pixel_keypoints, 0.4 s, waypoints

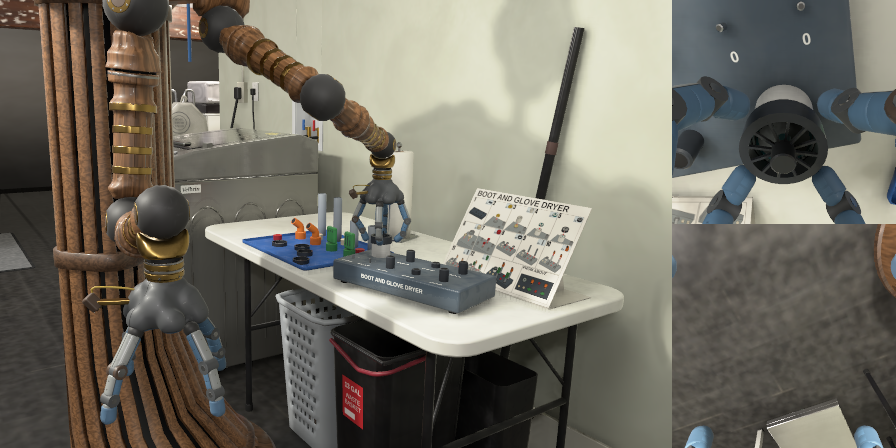R -268 258 973, -2 98 20, 58 -16 80, 195, tips 0 -110 179, 109 0 179, 0 109 179, -109 0 179. L 141 38 1875, 0 98 21, -98 -3 18, 75, tips 0 48 179, 48 0 178, 1 -47 179, -48 0 178. Base. Camera 547, 2 -98 -20

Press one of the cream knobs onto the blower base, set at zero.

R331632500t500500500 L544436499530493498557494500t500494500i495500500m499505500r504500500 B500500500
